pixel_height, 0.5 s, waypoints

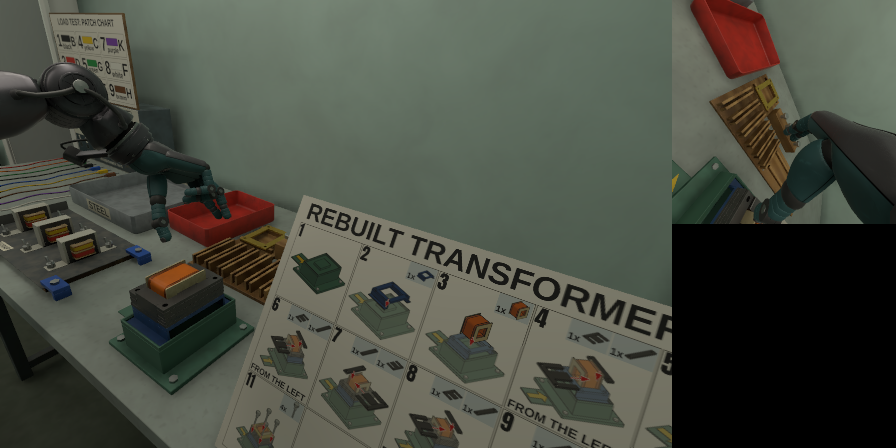R -212 251 509, 39 88 -26, 48 4 87, 93, tips 15 -10 122, 24 103 119, 6 105 123, -9 32 79, -18 32 70. Base. Camera 402, 3 42 91, 100 -8 0

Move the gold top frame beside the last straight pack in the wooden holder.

R246197144513504516500t500500500i500500501m500500500r500500500l500500501 B500500500
